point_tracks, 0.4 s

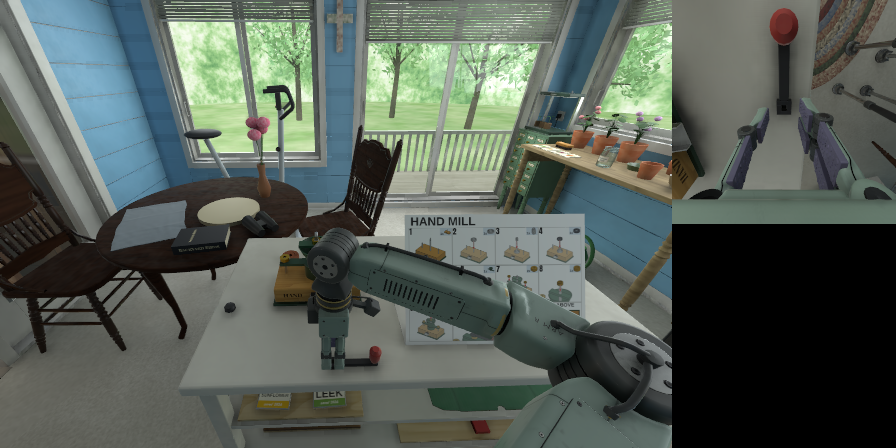R -7 263 549, -2 87 50, 3 50 -87, 38. Base. Camera 551, 0 -87 -50
0: (332.3, 308.6, 0.489)
1: (331.4, 337.2, 0.574)
2: (331.8, 362.8, 0.524)
base: (0.000, 0.000, 0.000)

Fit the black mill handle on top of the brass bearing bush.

0: (332.6, 318.4, 0.503)
1: (331.3, 345.0, 0.588)
2: (332.0, 370.6, 0.537)
